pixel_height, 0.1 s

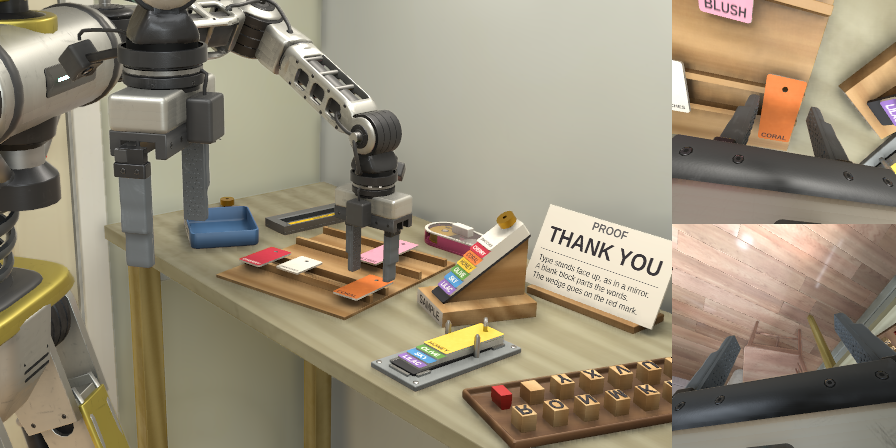R -134 279 820, 0 100 0, 23 0 97, 110. L 61 561 1471, 0 100 0, 77 0 -64, 56. Base. Camera 608, 0 32 95, 100 -1 0

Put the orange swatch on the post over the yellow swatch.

L370267046 B500500500
